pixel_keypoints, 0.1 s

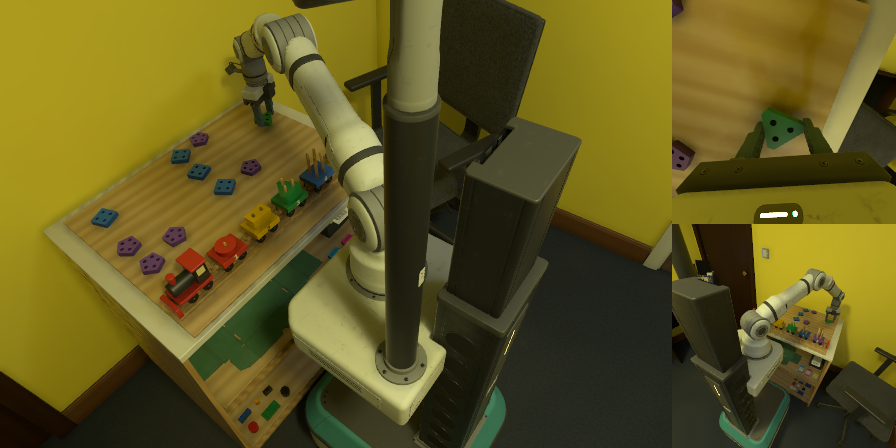R -216 -329 1420, 9 66 74, 37 -71 59, 53. Base. Camera 1620, -9 -66 -74

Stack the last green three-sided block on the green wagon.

R420277464422340468433323464 B500500500
